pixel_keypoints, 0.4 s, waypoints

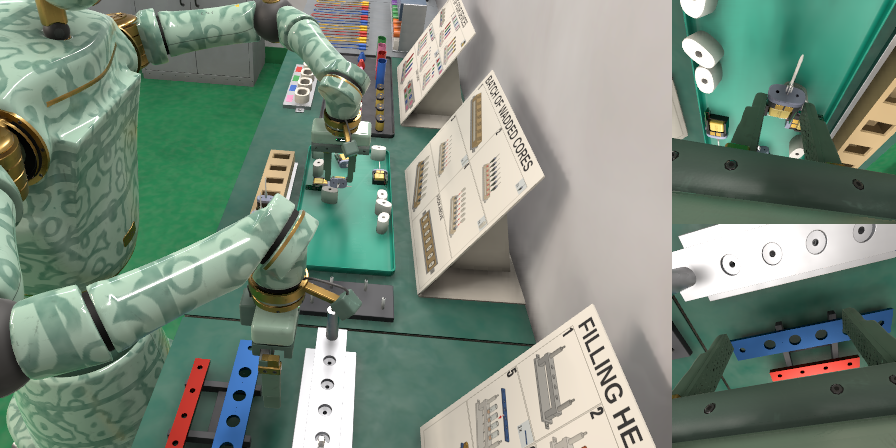R -74 179 718, -5 80 60, -6 60 -80, 110. L 6 -101 1114, -4 69 72, -100 -7 2, 34. Base. Camera 678, 5 -80 -60

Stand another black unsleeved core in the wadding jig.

R442603500450646500435764500 L479328541464415496487418496 B500500501
